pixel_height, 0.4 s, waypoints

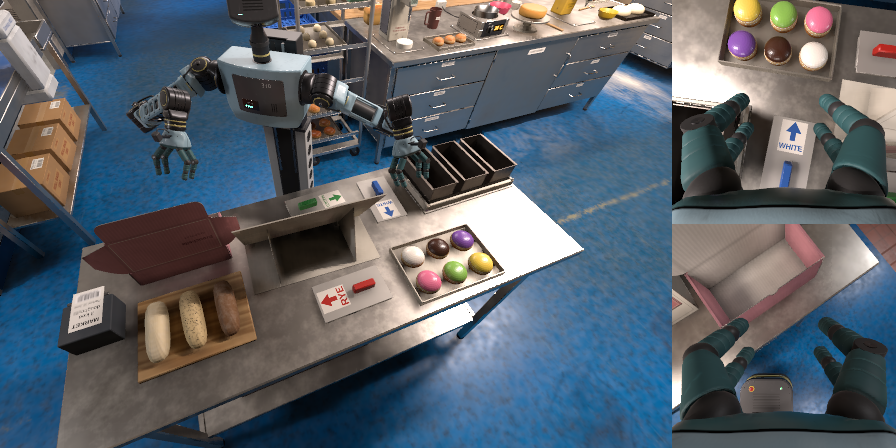R -501 673 740, -13 82 -56, -97 0 23, 72, tips 19 -44 131, 19 44 131, -19 44 131, -19 -44 131. L 259 669 728, 28 83 -48, -87 0 -49, 72, tips 19 44 131, 19 -44 131, -19 -44 131, -19 44 131. Base. Camera 863, 2 78 63, 100 -2 0

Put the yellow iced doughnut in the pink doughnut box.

R175172190500500500501t500500500i500500499m500500499r500500499 L411178194500500500501t500500500i500500500m500500500r500500500 B442605464
